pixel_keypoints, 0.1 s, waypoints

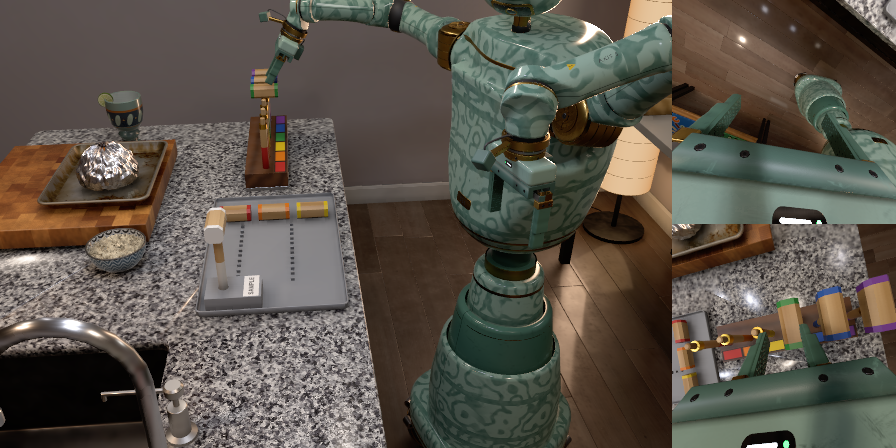R -177 -398 1839, -48 76 43, -6 -52 85, 42. L 285 -4 1088, 2 86 52, -34 -48 81, 110. Base. Camera 837, -2 -86 -52

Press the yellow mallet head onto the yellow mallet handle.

R456236474436302474436289475 L685394501655468501699526501 B500499500
